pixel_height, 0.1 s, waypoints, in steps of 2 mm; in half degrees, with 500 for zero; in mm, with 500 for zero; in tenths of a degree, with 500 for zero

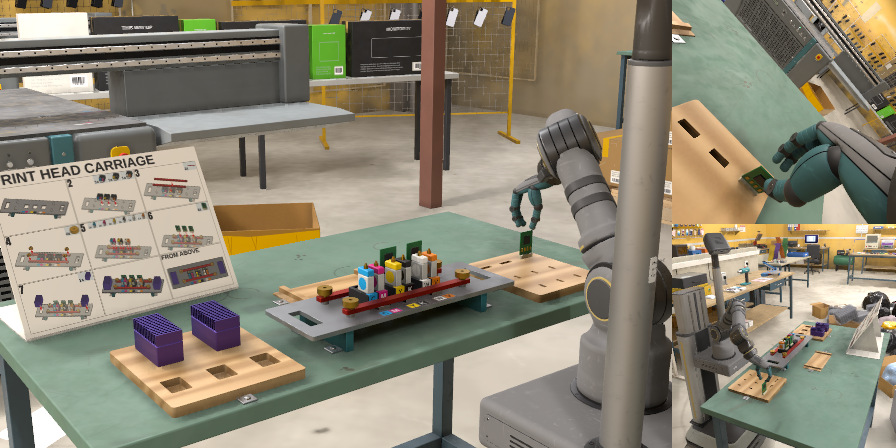R 394 476 1751, 0 100 -1, -58 1 81, 19, tips 13 24 104, 20 55 105, 5 55 105. Base. Camera 1390, 0 26 97, 100 1 0

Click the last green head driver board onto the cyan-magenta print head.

R526224454500500500501t500500500i500500500m500500500 B499500500
